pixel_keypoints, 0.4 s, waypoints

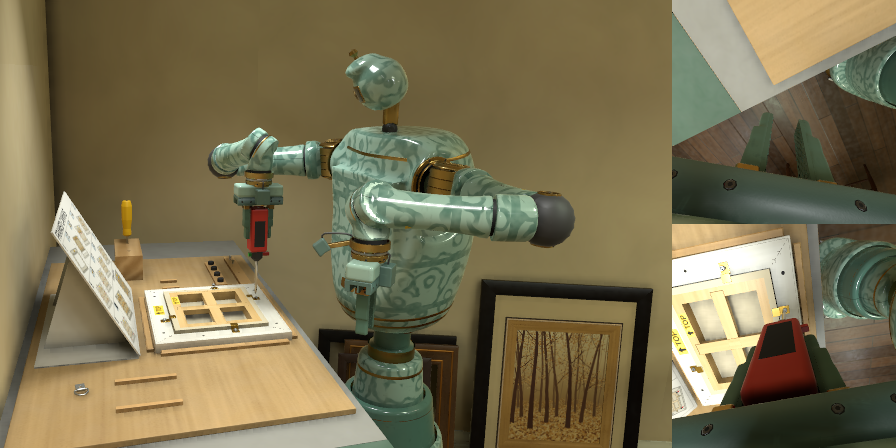R -192 22 1519, -6 97 22, 92 -4 40, 42. L 50 174 1085, -5 97 22, 34 -19 92, 24. Base. Camera 1450, 5 -97 -22

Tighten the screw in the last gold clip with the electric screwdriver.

R391416515381488516401487513 L532549500531640501524654500 B500500500
